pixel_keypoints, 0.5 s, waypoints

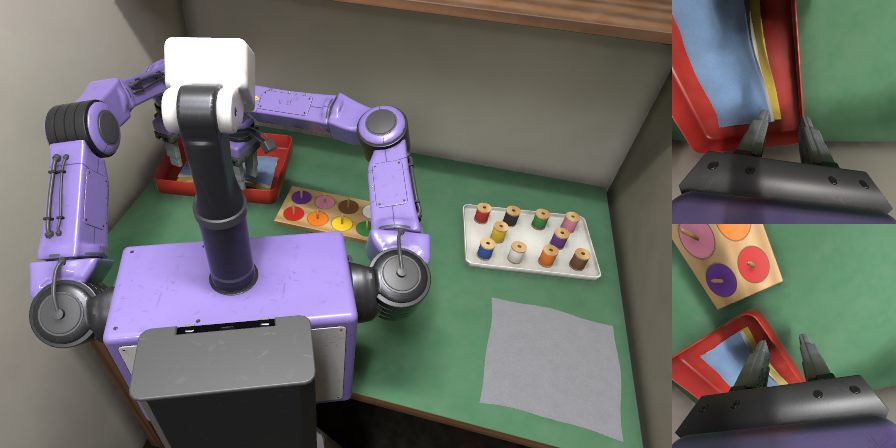R -215 -111 1217, -2 71 71, -45 63 -64, 43. L -380 -171 1273, -2 70 71, -44 63 -64, 43. Base. Camera 1699, 2 -70 -71

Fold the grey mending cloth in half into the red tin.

R404367497416418497402441497 L337335496339407497355386497 B372500500
